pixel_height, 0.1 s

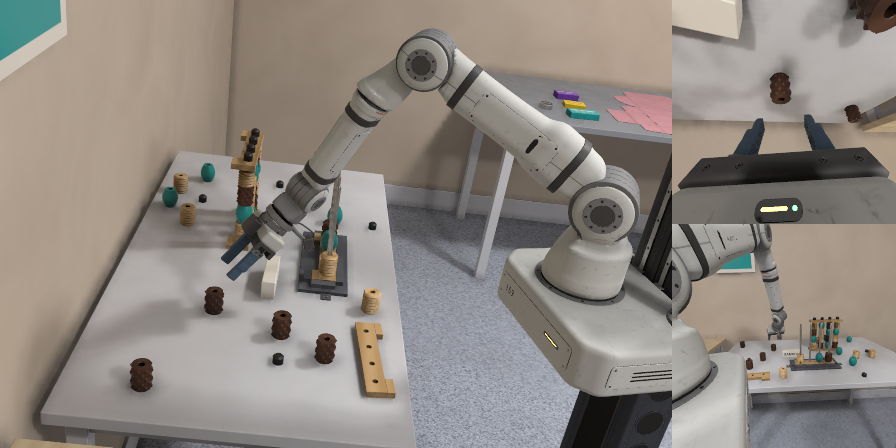R -121 804 1321, -63 75 -21, 30 -1 -95, 57. Base. Camera 916, 6 46 89, 99 -12 0

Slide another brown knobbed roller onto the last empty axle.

R221264112501499501500
